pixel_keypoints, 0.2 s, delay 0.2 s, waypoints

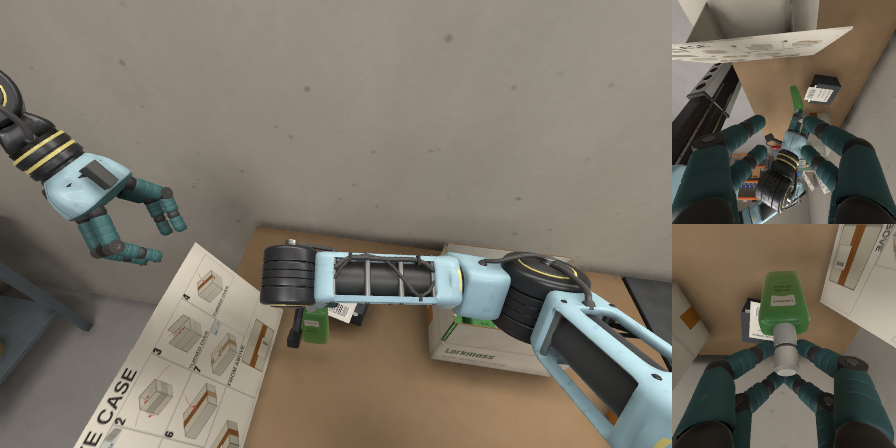R -43 125 575, 6 28 96, -99 -12 9, 18, tips 18 -15 130, 19 19 131, -19 4 130, -19 -5 130. L -252 23 427, 48 67 57, 26 -73 64, 38, tips 19 27 131, 19 -27 132, -19 -27 131, -19 27 131. Base. Head 0 49. Camera 755, 0 -66 -75

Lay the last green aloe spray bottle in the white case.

R527486429529545417516545412t500519491i500468483m500472480r500529480 L240427498334500499309547499t500500500m500500500r500499500 B500500500 E500500
